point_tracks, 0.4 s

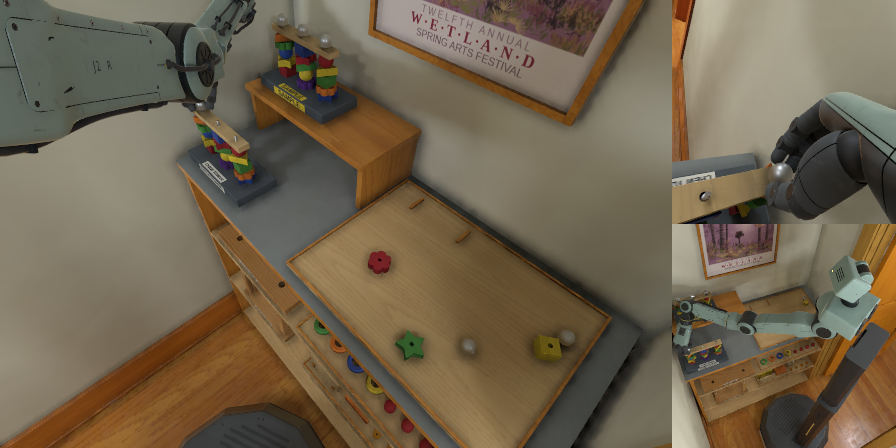R -337 -302 908, -3 65 76, -100 -3 -1, 22, tips 19 35 149, 30 76 150, 8 76 151, -14 48 80. Base. Camera 678, 0 -64 -76
0: (185.7, 53.4, 0.817)
1: (207.9, 101.9, 0.909)
2: (191.1, 101.3, 0.908)
3: (0.019, 0.035, 0.149)
4: (0.030, 0.076, 0.150)
5: (0.008, 0.076, 0.151)
6: (-0.014, 0.048, 0.080)
base: (0.000, 0.000, 0.000)

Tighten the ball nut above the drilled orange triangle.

0: (185.6, 53.7, 0.816)
1: (203.7, 102.7, 0.906)
2: (195.5, 100.8, 0.911)
3: (0.021, 0.053, 0.144)
4: (0.029, 0.069, 0.147)
5: (0.007, 0.068, 0.146)
6: (-0.014, 0.048, 0.076)
